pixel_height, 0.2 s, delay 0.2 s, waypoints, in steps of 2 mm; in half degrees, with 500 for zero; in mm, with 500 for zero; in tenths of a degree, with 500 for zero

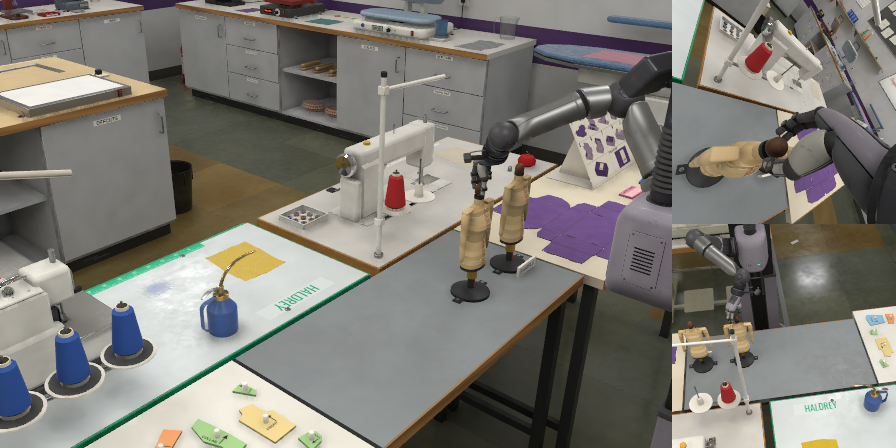R 378 719 1720, 0 100 0, -11 0 99, 35, tips 12 15 104, 20 63 105, 5 64 105, -8 33 55. Base. Camera 1795, 0 43 90, 100 0 0

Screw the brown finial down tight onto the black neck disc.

R479188538500402501491t500505500i500495500m500495500 B500500499
